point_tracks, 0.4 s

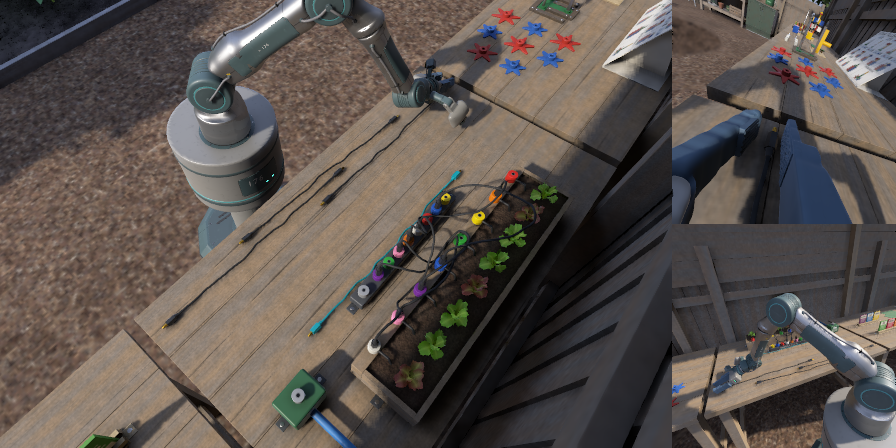R 369 -463 1376, 64 -37 67, 74 52 -42, 29. Base. Camera 987, -1 -51 -86
0: (430.0, 86.9, 1.295)
1: (441.6, 78.6, 1.387)
2: (454.5, 84.3, 1.366)
base: (0.000, 0.000, 0.000)

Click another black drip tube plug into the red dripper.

0: (429.2, 91.1, 1.309)
1: (441.9, 83.2, 1.399)
2: (452.1, 87.7, 1.382)
